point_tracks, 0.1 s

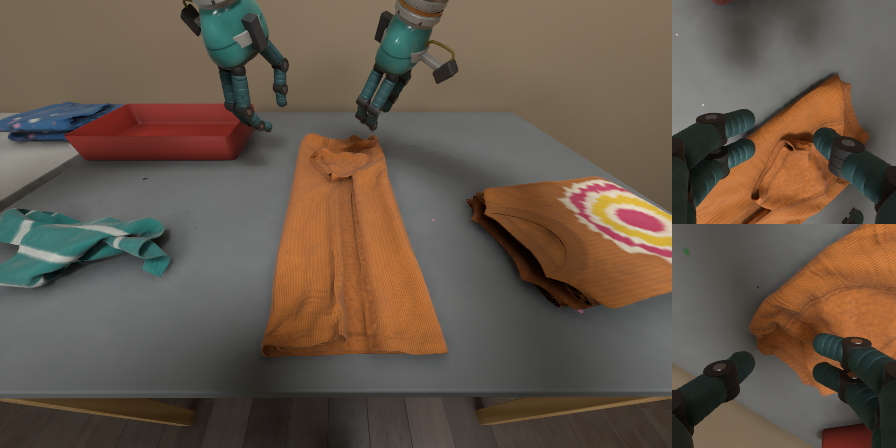R 80 -210 419, -15 37 92, -64 67 -38, 40, tips 0 -29 146, 12 28 147, -12 28 147. L -111 -195 381, 11 39 91, 51 -81 28, 40, tips 0 29 145, 12 -28 147, -12 -28 147. Base. Head 0 45. Camera 1046, 0 -71 -71
0: (405.6, 38.7, 0.309)
1: (386.5, 103.4, 0.431)
2: (368.1, 118.8, 0.408)
3: (0.000, -0.029, 0.146)
4: (0.012, 0.028, 0.147)
5: (-0.012, 0.028, 0.147)
10: (231.8, 23.6, 0.271)
11: (279.7, 96.9, 0.389)
12: (258.7, 120.5, 0.372)
13: (0.000, 0.029, 0.145)
14: (0.012, -0.028, 0.147)
15: (-0.012, -0.028, 0.147)
base: (0.000, 0.000, 0.000)
head: (-0.001, 0.786)

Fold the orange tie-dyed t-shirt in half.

0: (404.0, 38.1, 0.312)
1: (384.2, 101.2, 0.434)
2: (369.8, 119.4, 0.410)
3: (0.000, -0.030, 0.146)
10: (245.5, 27.4, 0.282)
11: (286.0, 96.4, 0.401)
12: (270.0, 120.9, 0.383)
13: (0.000, 0.030, 0.145)
